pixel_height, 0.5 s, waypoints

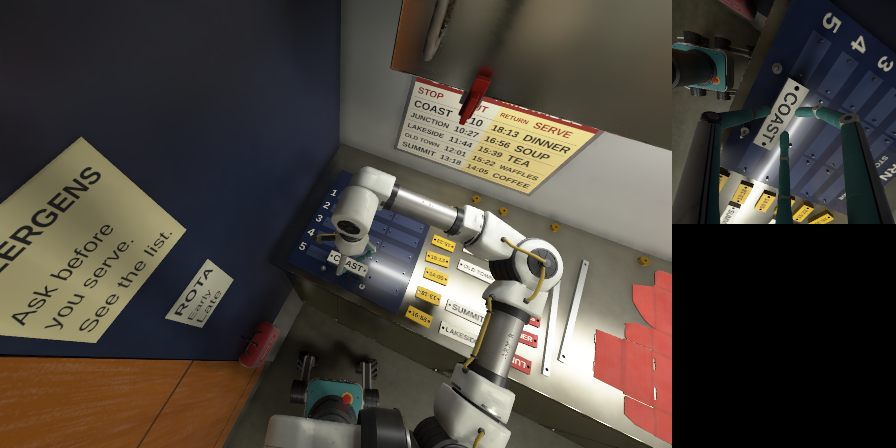R 35 766 269, 0 100 1, 45 -1 90, 40, tips 0 -29 200, 22 13 200, -22 13 199. Base. Camera 820, 0 89 45, 100 0 0

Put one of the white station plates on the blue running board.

R348261042500500501485t500510498i496492498m503493498 B500500500
